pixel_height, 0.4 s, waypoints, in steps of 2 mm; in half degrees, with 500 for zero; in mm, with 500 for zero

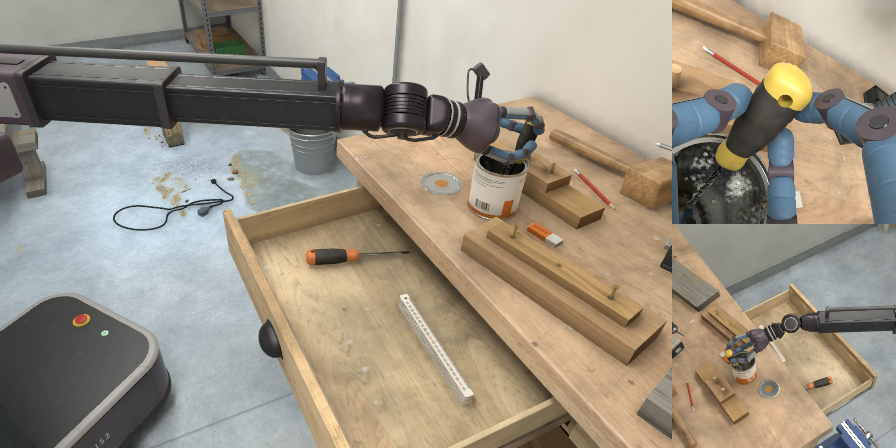R 339 424 795, 94 29 20, 23 -8 -97, 24, tips 0 -30 146, 14 6 146, -14 6 146. Camera 1406, 0 61 79, 100 0 0

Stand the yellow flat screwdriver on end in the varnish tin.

R530135490500500500484t500525489i482477483m514487491
